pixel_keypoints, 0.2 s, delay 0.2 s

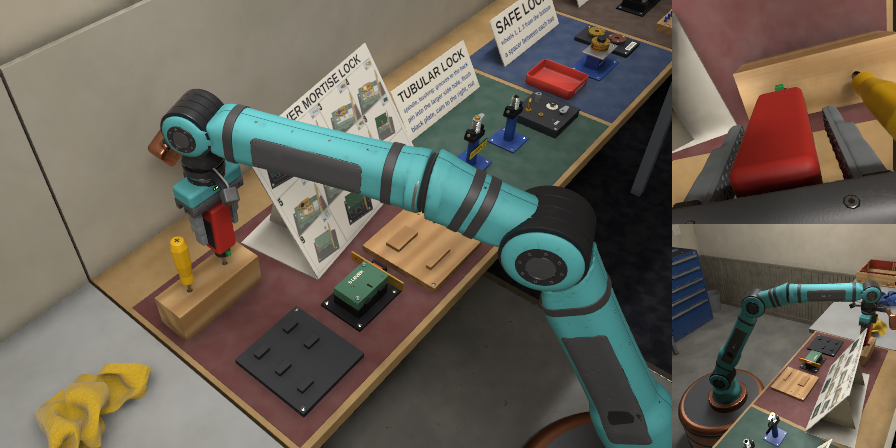R -210 4 1207, 3 71 70, -66 54 -52, 62. Base. Camera 1014, -3 -71 -70

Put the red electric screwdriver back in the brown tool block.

R364385464
